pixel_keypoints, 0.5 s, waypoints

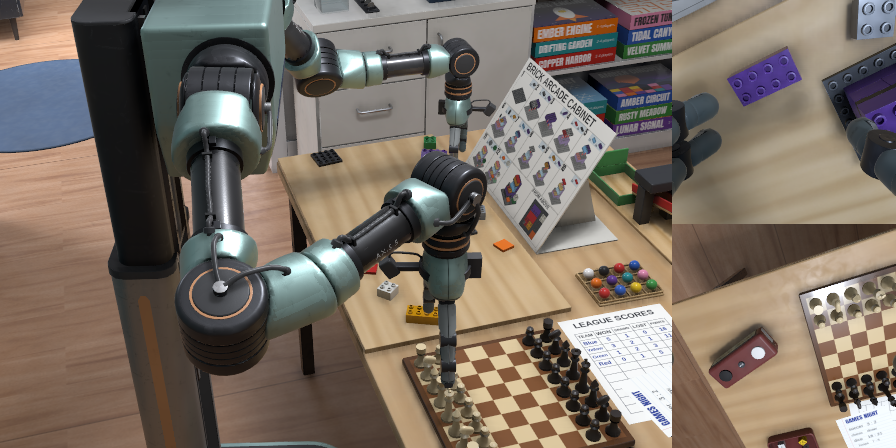R 142 152 1203, 3 84 54, 0 -54 84, 126, tips 0 -75 146, 12 74 147, -12 74 147. L 272 -157 2048, 4 84 53, -21 53 -82, 74, tips 0 46 146, 12 -45 147, -12 -45 147. Base. Camera 1107, -3 -84 -54

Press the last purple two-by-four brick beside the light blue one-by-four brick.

R607559499 L622353522627434524612409520t500500500i500500500m500500500 B500500500
